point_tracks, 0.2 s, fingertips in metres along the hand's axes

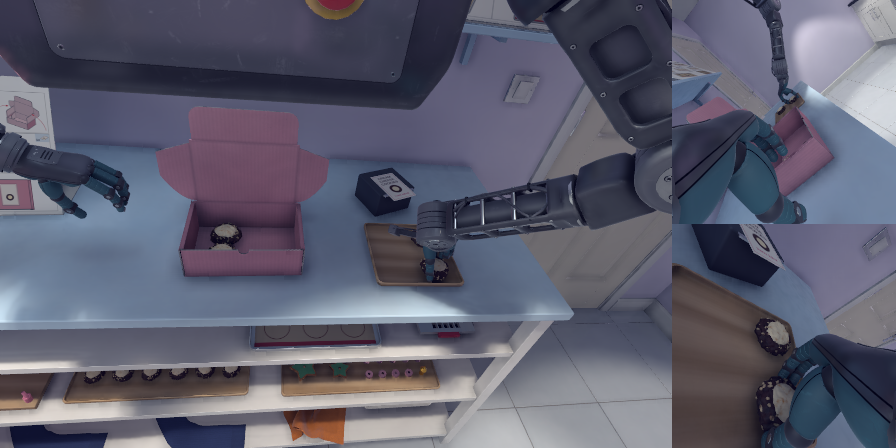R 234 96 878, 8 80 59, 45 -56 70, 62, tips 14 6 124, 24 83 126, 7 83 125, -10 41 58. L -436 -29 681, 17 62 77, -98 20 5, 62, tips 15 -8 125, 21 -86 126, 4 -86 125, -13 -86 122. Base. Camera 624, 13 -76 -64
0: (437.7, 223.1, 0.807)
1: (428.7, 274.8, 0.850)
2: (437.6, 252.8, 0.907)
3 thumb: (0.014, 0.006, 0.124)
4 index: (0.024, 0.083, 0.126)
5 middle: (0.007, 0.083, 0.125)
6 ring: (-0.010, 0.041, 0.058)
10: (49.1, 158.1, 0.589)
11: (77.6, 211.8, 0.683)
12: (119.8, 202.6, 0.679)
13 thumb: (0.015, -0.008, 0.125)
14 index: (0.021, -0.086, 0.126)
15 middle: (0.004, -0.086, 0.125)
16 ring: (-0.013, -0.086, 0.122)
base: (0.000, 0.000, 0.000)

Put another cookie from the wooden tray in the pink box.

0: (439.5, 217.6, 0.796)
1: (431.3, 268.0, 0.845)
2: (438.6, 250.1, 0.891)
3 thumb: (0.016, 0.026, 0.123)
4 index: (0.024, 0.075, 0.125)
5 middle: (0.006, 0.074, 0.124)
6 ring: (-0.010, 0.042, 0.057)
10: (49.1, 157.9, 0.589)
11: (77.4, 211.6, 0.683)
12: (119.9, 202.4, 0.679)
